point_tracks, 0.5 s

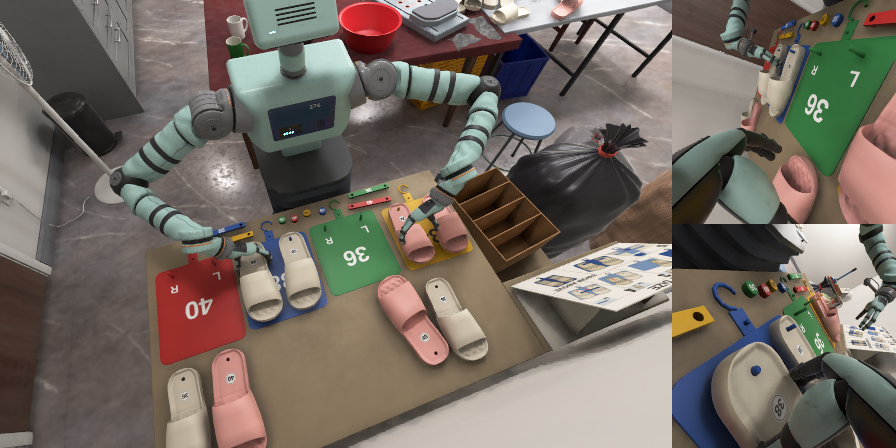R -250 119 954, 9 66 75, 95 -29 14, 81, tips 12 -8 104, 17 87 105, 3 85 105. L 238 30 895, 13 80 59, 94 -28 18, 81, tips 13 15 101, 18 -93 102, 4 -94 103. Base. Camera 1715, 0 -50 -86
0: (240.4, 237.6, 0.864)
1: (236.3, 267.3, 0.947)
2: (268.9, 257.2, 0.961)
3: (0.012, -0.008, 0.104)
4: (0.017, 0.087, 0.105)
5: (0.003, 0.085, 0.105)
10: (419.9, 197.9, 0.825)
11: (434.2, 228.6, 0.905)
12: (402.6, 238.7, 0.886)
13: (0.013, 0.015, 0.101)
14: (0.018, -0.093, 0.102)
15: (0.004, -0.094, 0.103)
base: (0.000, 0.000, 0.000)

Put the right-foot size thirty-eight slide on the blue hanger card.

0: (242.7, 241.2, 0.887)
1: (240.7, 269.4, 0.970)
2: (268.1, 260.8, 0.982)
3: (0.014, 0.041, 0.102)
4: (0.017, 0.055, 0.108)
5: (0.004, 0.065, 0.104)
10: (419.9, 197.5, 0.825)
11: (434.2, 228.2, 0.905)
12: (402.6, 238.3, 0.887)
14: (0.018, -0.094, 0.102)
15: (0.004, -0.095, 0.102)
